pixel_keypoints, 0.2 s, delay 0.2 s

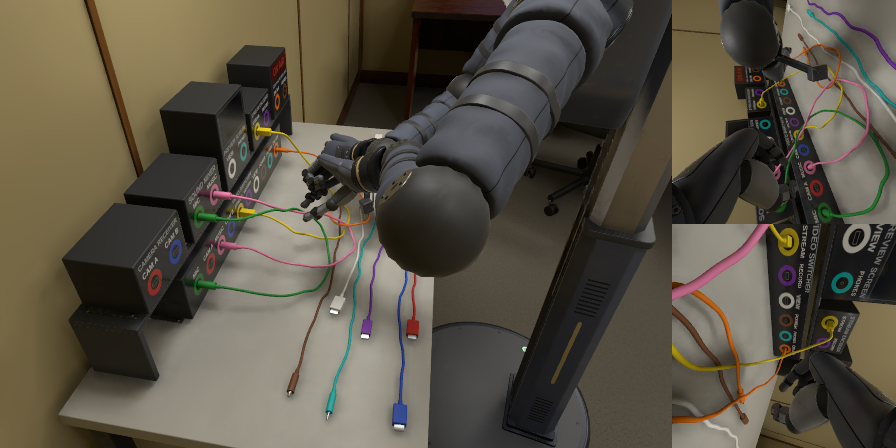R 15 -145 1147, 14 -6 99, -98 -18 12, 9, tips 15 30 124, 15 63 125, 6 44 74, -10 40 66, -21 39 60. L -49 -27 859, -74 59 31, 16 61 -78, 12, tips 15 -28 124, 15 -66 125, 6 -44 74, -10 -40 66, -21 -39 59. Base. Camera 673, 0 -79 -61

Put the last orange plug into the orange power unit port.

R497419508512425506498421507t500500500i500501500m500500500l500500500 L523412501473482503471469498t500500500i500500500m500500500r500500500l500500499 B500500500
